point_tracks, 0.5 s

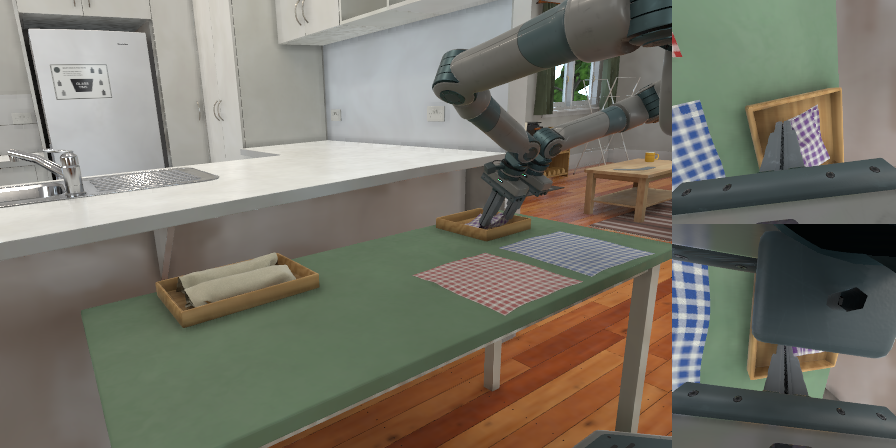R 548 -30 1458, -20 77 60, -50 -61 62, 2. L 455 -10 1399, -20 77 60, -50 -61 62, 2. Base. Camera 413, -5 -97 -25
0: (524.3, 182.4, 1.386)
1: (509.9, 215.7, 1.451)
2: (504.8, 211.6, 1.464)
10: (500.5, 187.6, 1.327)
11: (481.5, 217.7, 1.406)
12: (486.5, 222.0, 1.392)
base: (0.000, 0.000, 0.000)

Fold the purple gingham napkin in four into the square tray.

0: (513.6, 165.8, 1.407)
1: (501.0, 200.0, 1.469)
2: (496.4, 196.6, 1.482)
10: (489.6, 170.2, 1.350)
11: (472.8, 202.0, 1.424)
12: (477.3, 205.5, 1.412)
